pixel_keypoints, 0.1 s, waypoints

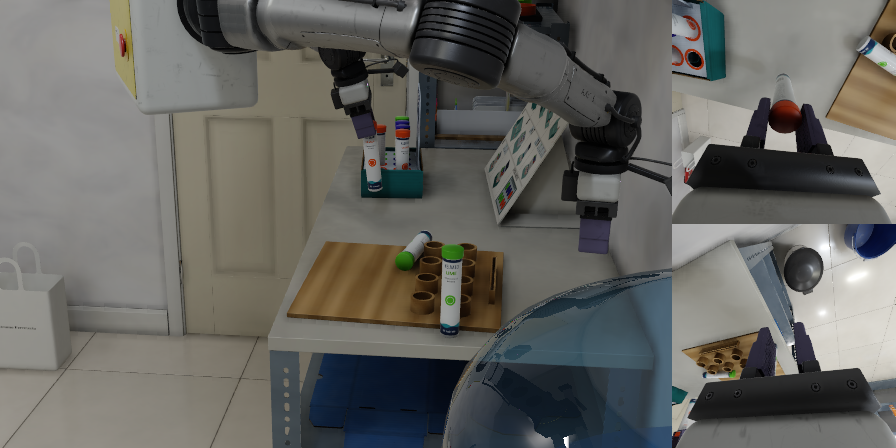R 356 22 1288, 1 94 34, -28 33 -90, 26. L 61 -198 1912, 28 87 41, -5 44 -90, 34. Base. Camera 1528, 0 -94 -34

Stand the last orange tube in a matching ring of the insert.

R763397500 L512255549524339548525330544 B500500500
